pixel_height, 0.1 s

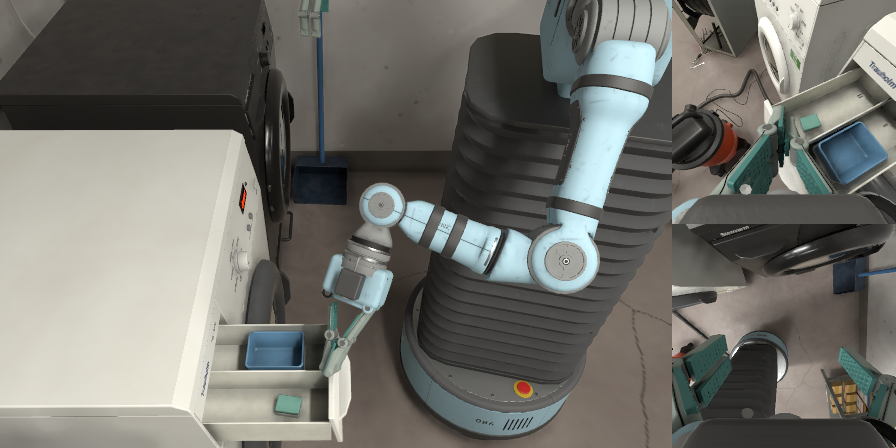R -39 544 1174, 0 100 0, 23 0 97, 120. L -5 669 384, -31 69 -65, -90 1 44, 0. Camera 785, 0 71 70, 100 0 0

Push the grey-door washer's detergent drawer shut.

R317023242500500500500 L346360107491515505500
